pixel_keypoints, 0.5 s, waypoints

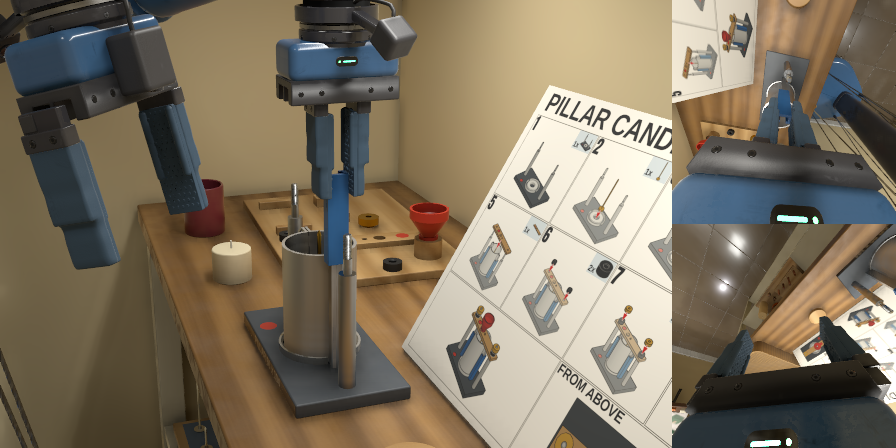R -125 -3 550, 24 94 25, 37 -33 87, 94. L 2 -38 754, 1 95 31, -95 11 -31, 19. Base. Camera 1254, 0 -95 -32

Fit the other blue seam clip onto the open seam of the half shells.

R249214501 L500323519490522524511518516 B500500500
